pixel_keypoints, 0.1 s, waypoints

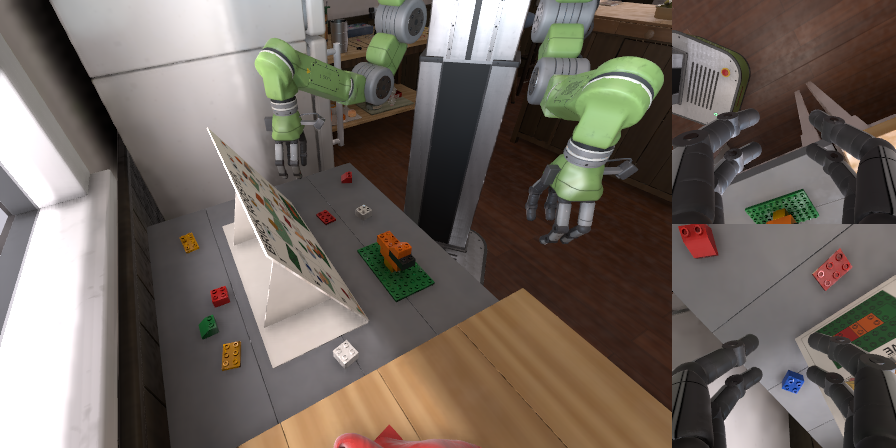R -108 -147 857, 6 76 65, -12 65 -75, 46, tips 18 -31 146, 18 31 146, -18 31 147, -18 -30 146. L 406 3 629, 6 73 68, -4 69 -73, 46, tips 19 31 147, 18 -31 147, -18 -30 146, -18 31 146. Base. Camera 559, -5 -75 -66

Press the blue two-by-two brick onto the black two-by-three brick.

R430352553445405547429423553t500500500i500501500m500500500r500499500 L737423502718519499703485500t500500499i500499500m500500500r500500500 B500500500
